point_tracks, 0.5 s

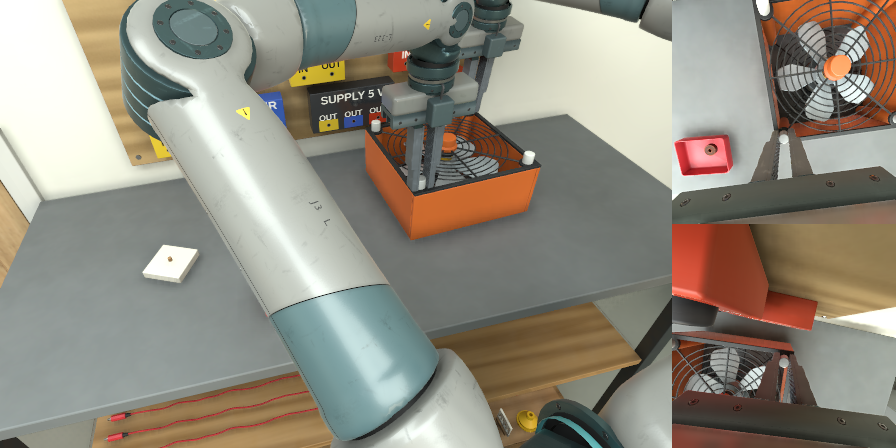R 277 -247 911, 2 69 72, 96 -22 19, 16. L 140 -73 722, 5 74 67, 96 -23 19, 16. Base. Camera 546, -5 -75 -66
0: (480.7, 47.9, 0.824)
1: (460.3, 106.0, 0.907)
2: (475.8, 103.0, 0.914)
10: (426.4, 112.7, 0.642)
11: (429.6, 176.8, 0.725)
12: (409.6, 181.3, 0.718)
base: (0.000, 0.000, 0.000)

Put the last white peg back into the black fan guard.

0: (480.1, 46.6, 0.825)
1: (464.0, 104.6, 0.908)
2: (472.6, 102.9, 0.912)
10: (426.1, 111.3, 0.641)
11: (425.2, 177.0, 0.722)
12: (414.1, 179.5, 0.719)
